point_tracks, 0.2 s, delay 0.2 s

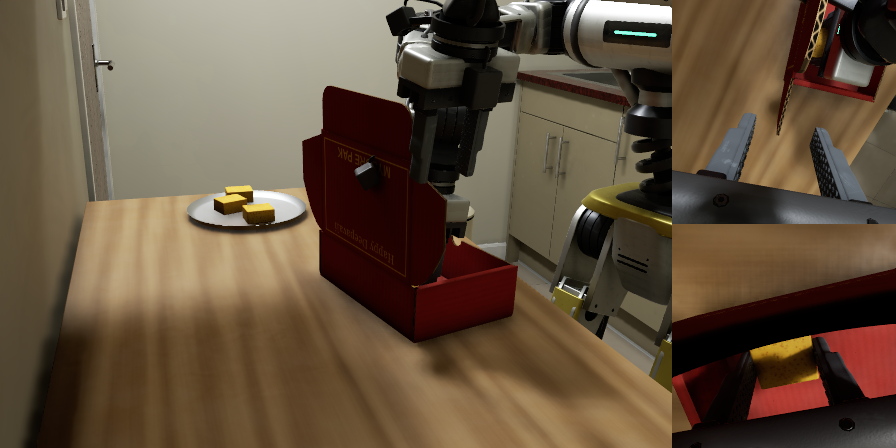R 100 72 908, -13 96 26, -49 -29 82, 50. L 112 -60 737, -9 88 46, 87 -15 47, 50. Base. Camera 405, 1 -95 -32
0: (427.4, 188.5, 0.878)
1: (428.6, 288.5, 0.880)
2: (397.2, 269.5, 0.937)
10: (462.2, 51.2, 0.682)
11: (468.2, 161.6, 0.753)
12: (414.8, 169.1, 0.720)
base: (0.000, 0.000, 0.000)

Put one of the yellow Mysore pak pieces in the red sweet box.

0: (427.0, 200.8, 0.883)
1: (431.4, 302.3, 0.879)
2: (394.0, 278.9, 0.948)
10: (462.3, 51.0, 0.682)
11: (468.3, 161.5, 0.753)
12: (414.9, 169.0, 0.720)
